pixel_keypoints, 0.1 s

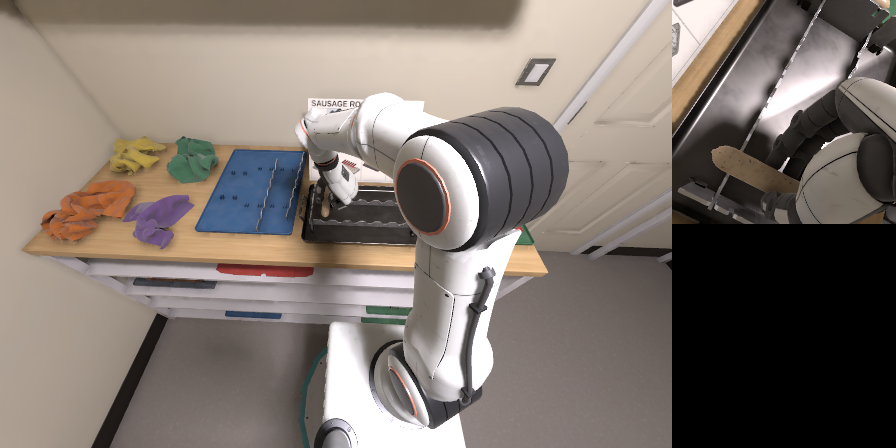R -29 -85 801, -42 41 81, 90 30 32, 21, tips 20 46 177, 33 88 178, 9 88 178, -14 61 80, -31 59 72. Base. Head 3 53. Camera 1535, 0 -60 -80

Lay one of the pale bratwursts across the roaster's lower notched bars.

R506436512487462513494466507t500512497i499496499m499494498r500500500l501500500 B500500500
